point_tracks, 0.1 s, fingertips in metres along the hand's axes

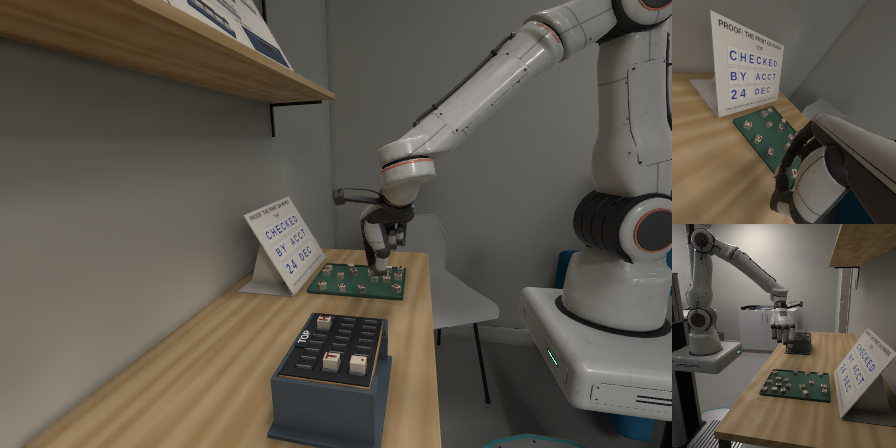R 88 107 755, 2 95 30, -9 -30 95, 4, tips 25 48 155, 25 84 157, 9 64 89, -14 61 80, -31 59 73. Base. Camera 379, -3 -97 -24
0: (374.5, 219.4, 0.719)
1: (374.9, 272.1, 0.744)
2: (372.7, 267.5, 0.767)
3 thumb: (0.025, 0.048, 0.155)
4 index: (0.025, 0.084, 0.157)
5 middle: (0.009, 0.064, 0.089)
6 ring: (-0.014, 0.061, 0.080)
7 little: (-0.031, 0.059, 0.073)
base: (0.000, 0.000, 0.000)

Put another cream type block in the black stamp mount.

0: (365.7, 215.9, 0.662)
1: (366.7, 272.9, 0.687)
2: (362.1, 269.1, 0.705)
3 thumb: (0.026, 0.057, 0.152)
4 index: (0.027, 0.076, 0.154)
5 middle: (0.009, 0.063, 0.090)
